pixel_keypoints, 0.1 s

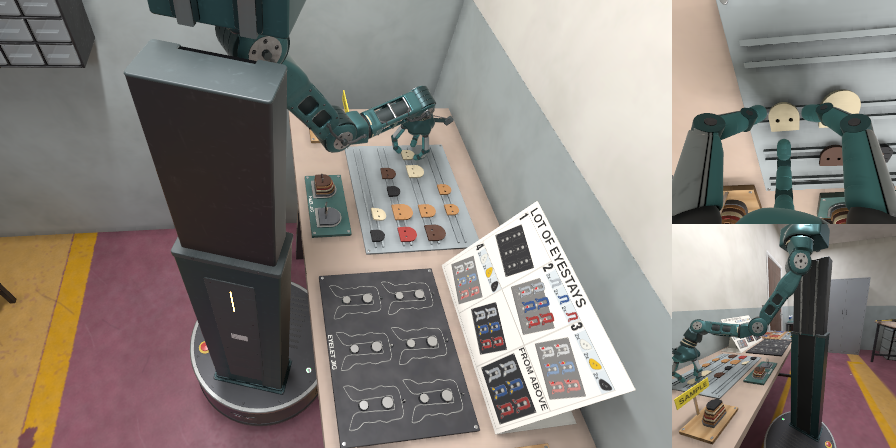R 233 -235 1393, -9 60 80, -44 69 -57, 48, tips 0 -32 152, 28 16 152, -28 16 152. Base. Camera 979, 10 -60 -80

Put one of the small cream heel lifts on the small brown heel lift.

R580347505574384501569397509t500511500i490494500m510494500 B500500500
